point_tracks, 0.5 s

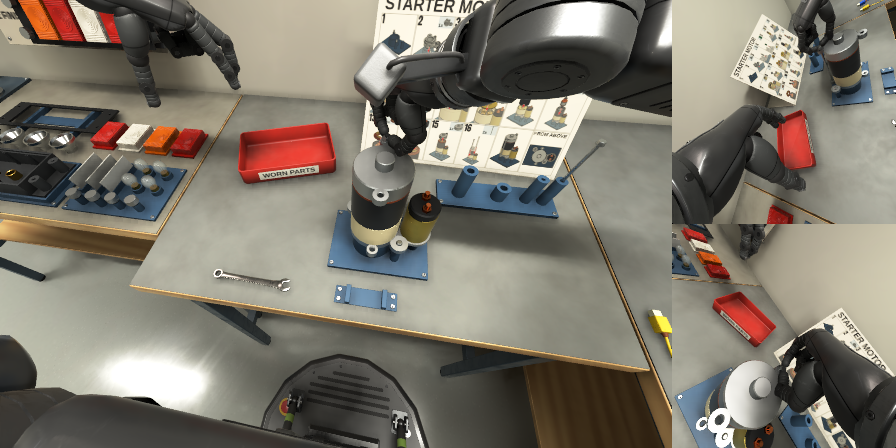R 72 -115 366, -2 44 90, -36 -84 41, 1, tips 16 34 106, 19 56 108, 7 45 64, -10 42 57, -22 42 52. L -198 -190 368, 3 54 84, -91 37 -20, 94, tips 15 8 124, 24 -101 125, 6 -102 125, -10 -41 66, -21 -39 59. Base. Camera 1265, -2 -54 -84
0: (411.5, 49.8, 0.258)
1: (390.6, 144.8, 0.362)
2: (383.9, 133.9, 0.370)
3: (0.016, 0.034, 0.106)
4: (0.019, 0.056, 0.108)
5: (0.007, 0.045, 0.064)
6: (-0.010, 0.042, 0.057)
7: (-0.022, 0.042, 0.052)
10: (134.3, -30.4, 0.267)
11: (149.0, 97.1, 0.357)
12: (232.9, 75.3, 0.379)
13: (0.015, 0.008, 0.124)
14: (0.024, -0.101, 0.125)
15: (0.006, -0.102, 0.125)
16: (-0.010, -0.041, 0.066)
17: (-0.021, -0.039, 0.059)
base: (0.000, 0.000, 0.000)

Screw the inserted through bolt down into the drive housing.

0: (410.1, 50.9, 0.259)
1: (389.4, 145.3, 0.362)
2: (382.6, 135.1, 0.370)
3: (0.017, 0.034, 0.106)
10: (134.8, -30.5, 0.267)
11: (149.2, 97.0, 0.356)
12: (233.1, 75.3, 0.379)
17: (-0.021, -0.040, 0.059)
